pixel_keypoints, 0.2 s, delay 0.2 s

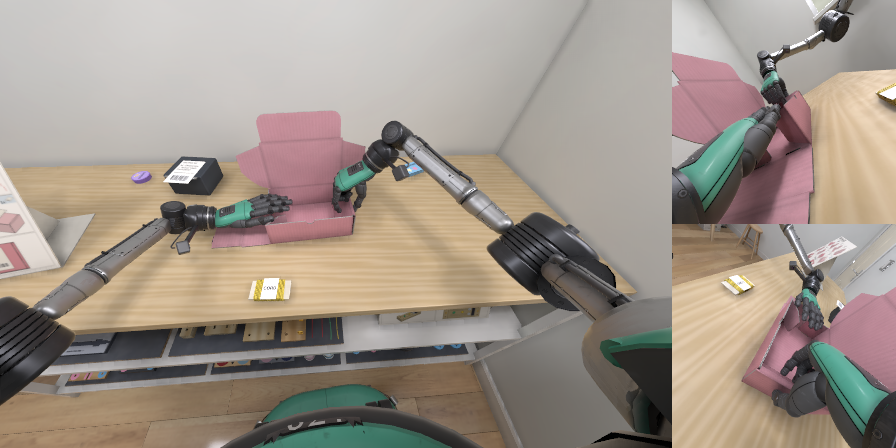R 33 -43 621, -1 68 73, -99 7 -8, 12, tips 15 30 124, 15 70 126, 6 44 75, -10 40 66, -22 39 59. L -190 20 634, 59 45 67, -75 60 27, 27, tips 49 -106 73, 26 -143 97, 4 -153 102, -18 -145 97, -40 -122 84. Base. Head -8 43. Camera 487, 1 -67 -74

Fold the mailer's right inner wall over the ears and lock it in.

R513423510514477508507478510t501509498i501488497m500500496r500500497l500501498 L396482513427521512440505511t501503504i500500500m500500500r500500499l500502503 B500500500 E500500
